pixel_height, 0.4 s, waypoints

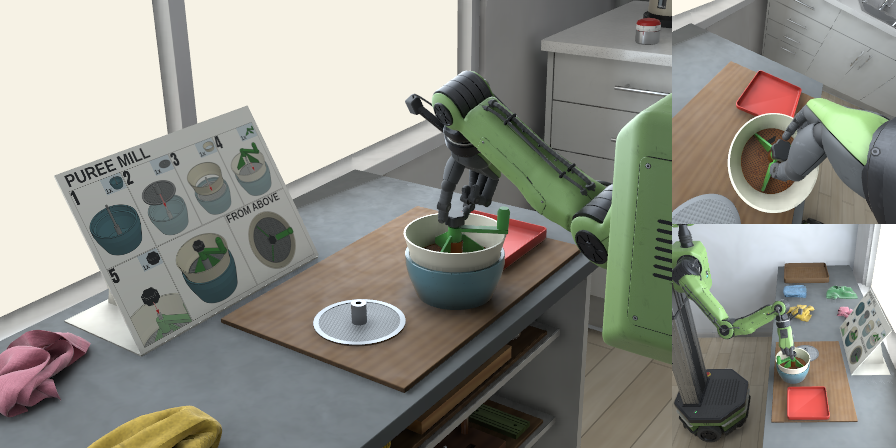R 162 611 1438, -30 95 -4, 66 24 72, 27, tips 15 17 124, 15 75 125, 7 44 74, -10 41 65. Base. Camera 764, -2 40 92, 100 5 0

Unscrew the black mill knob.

R455214150518520518501t500500500i500500500m500500499r500500500 B500500500
